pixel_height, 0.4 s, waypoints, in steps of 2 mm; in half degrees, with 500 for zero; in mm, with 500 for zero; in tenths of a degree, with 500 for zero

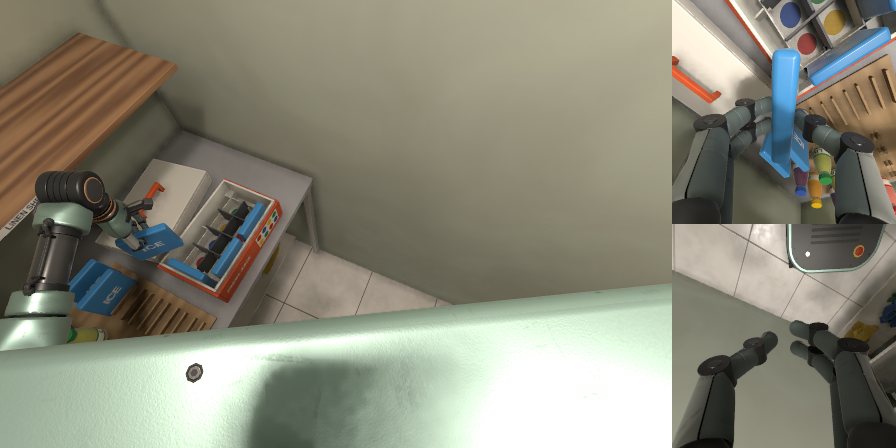R 225 832 93, -2 99 15, -99 0 -10, 12, tips 0 -15 146, 12 14 147, -12 14 147. L -490 664 297, -10 99 7, 43 11 -90, 15, tips 0 16 144, 12 -17 146, -12 -17 146. Base. Camera 1686, 0 90 44, 100 0 0

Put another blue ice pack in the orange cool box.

R417328427500500500501t500500500i500500500m500500500 L140234512500500500485t500471483i500525489m500524489 B566507456
